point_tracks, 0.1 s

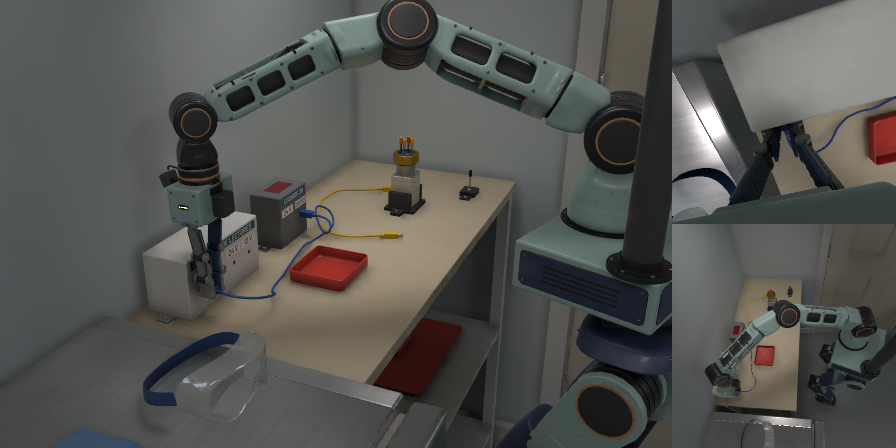R -205 97 1268, 4 92 39, 44 -37 82, 14. Base. Camera 652, -2 -92 -40
0: (202.9, 214.7, 1.221)
1: (204.6, 286.4, 1.254)
2: (216.4, 277.6, 1.282)
base: (0.000, 0.000, 0.000)

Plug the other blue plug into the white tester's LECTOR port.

0: (198.7, 214.1, 1.226)
1: (201.5, 283.7, 1.265)
2: (208.7, 278.4, 1.282)
